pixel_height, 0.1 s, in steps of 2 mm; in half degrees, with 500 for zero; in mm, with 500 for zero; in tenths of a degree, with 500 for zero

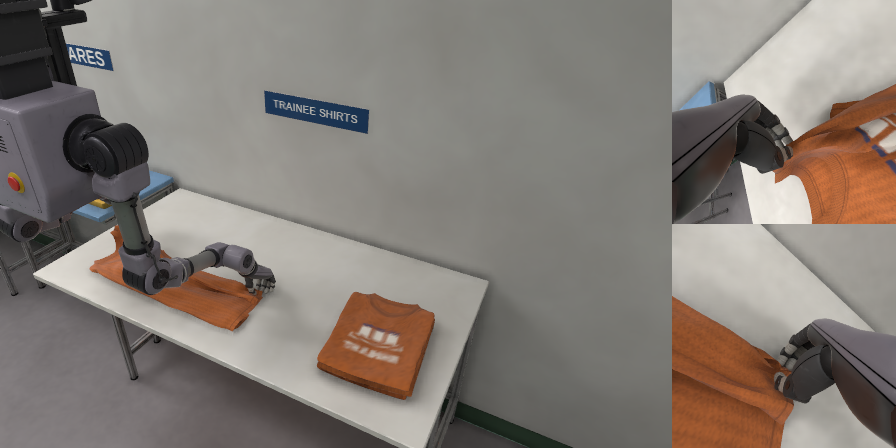R -255 1086 1278, -4 100 -7, 46 8 89, 12, tips 16 39 120, 22 65 124, 5 68 124, -13 69 122, -33 69 110. L -780 985 1528, -11 97 -21, -45 -24 -86, 0, tips 15 -43 122, 21 -58 125, 5 -57 125, -11 -53 122, -29 -53 109. Base. Camera 1900, 1 53 85, 100 -2 0

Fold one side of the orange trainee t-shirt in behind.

R255291407500500500488t501506498i500494499m500495499r500495500l501495500 L123225458t503477488i499517493m500509496r500501500l500500500 B500500500
